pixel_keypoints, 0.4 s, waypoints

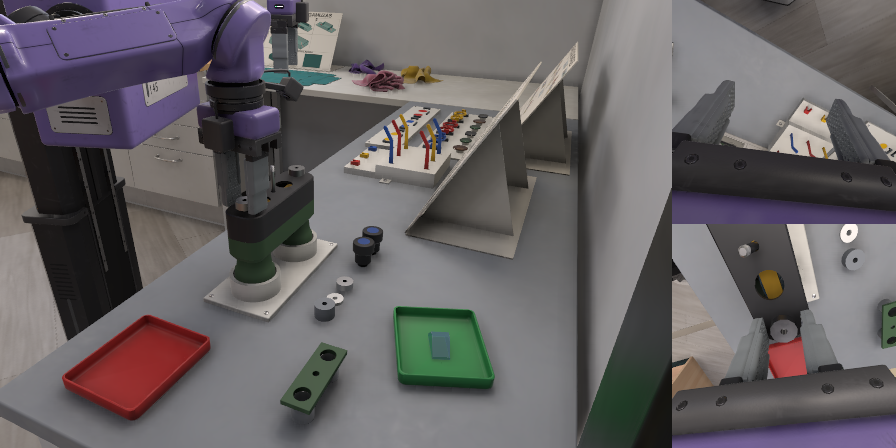R -121 -34 633, -2 89 45, 85 25 -47, 35. L -102 -331 980, -2 89 46, 10 -45 89, 94. Base. Camera 1269, 2 -89 -46

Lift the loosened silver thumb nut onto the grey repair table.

R401326499407449516410473482 L448163500
